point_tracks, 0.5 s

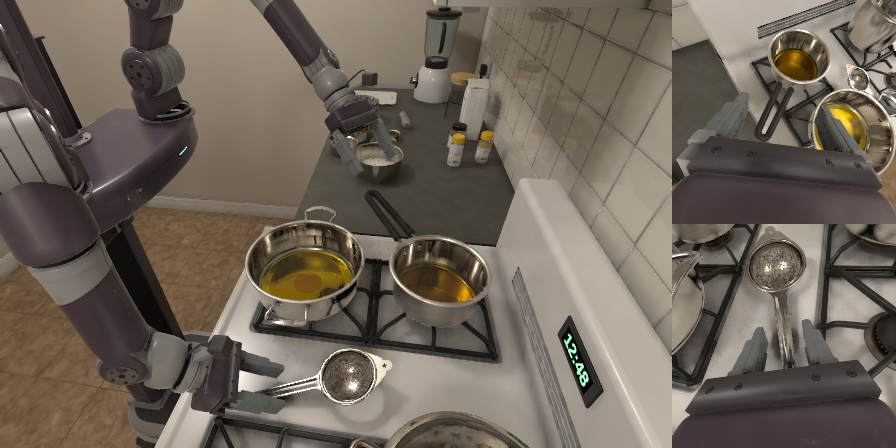R -101 267 582, 80 41 44, 13 59 -79, 50. L 79 -134 745, 50 87 0, -74 42 -52, 94. Camera 590, -1 -79 -62
0: (202.3, 369.7, 0.529)
1: (273.2, 366.8, 0.610)
2: (273.1, 408.1, 0.554)
10: (344.5, 109.0, 0.745)
11: (353.5, 168.3, 0.716)
12: (391.1, 150.2, 0.775)

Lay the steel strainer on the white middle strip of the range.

0: (195.9, 363.3, 0.517)
1: (269.0, 361.1, 0.598)
2: (268.5, 402.7, 0.543)
10: (344.5, 108.9, 0.745)
11: (353.5, 168.2, 0.716)
12: (391.0, 150.1, 0.775)
